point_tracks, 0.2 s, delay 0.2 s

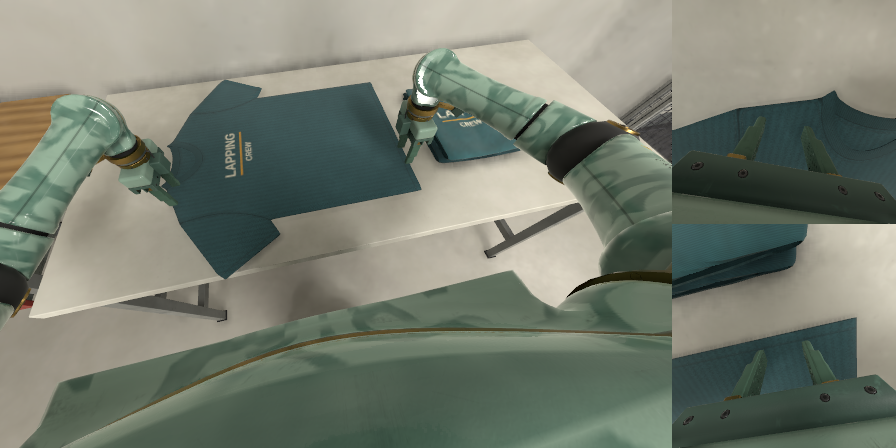R 196 -205 631, 0 45 89, 22 87 -44, 50. L -414 -82 567, 0 45 89, -22 -87 44, 50. Base. Camera 515, 0 -44 -90
0: (418.6, 112.5, 0.524)
1: (400.2, 141.5, 0.647)
2: (409.0, 159.6, 0.616)
10: (133.3, 156.9, 0.460)
11: (172.6, 179.7, 0.582)
12: (169.9, 202.3, 0.552)
base: (0.000, 0.000, 0.000)

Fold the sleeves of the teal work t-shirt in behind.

0: (414.6, 118.8, 0.545)
1: (397.6, 145.9, 0.668)
2: (405.9, 163.5, 0.637)
10: (142.4, 161.7, 0.482)
11: (178.4, 182.7, 0.604)
12: (176.1, 204.5, 0.573)
base: (0.000, 0.000, -0.001)
